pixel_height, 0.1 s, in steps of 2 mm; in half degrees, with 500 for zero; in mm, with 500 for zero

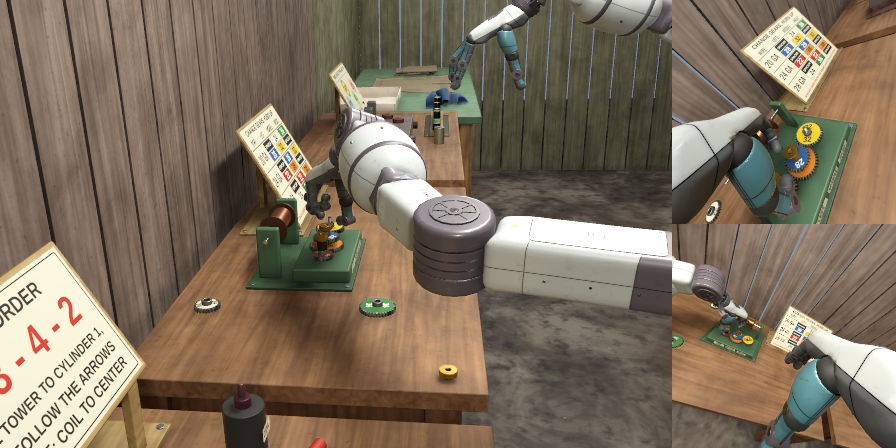R 330 252 1594, 0 100 0, -95 0 32, 119, tips 21 -14 152, 30 130 154, 6 130 155. L -36 522 1452, -1 100 0, 71 1 -70, 25, tips 26 -26 134, 26 -88 135, 9 -54 85. Camera 1483, -1 34 94, 100 4 0

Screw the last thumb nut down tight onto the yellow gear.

R487081616500500500500t500500500 L337229482500495499503t499500500i499498500m500499507
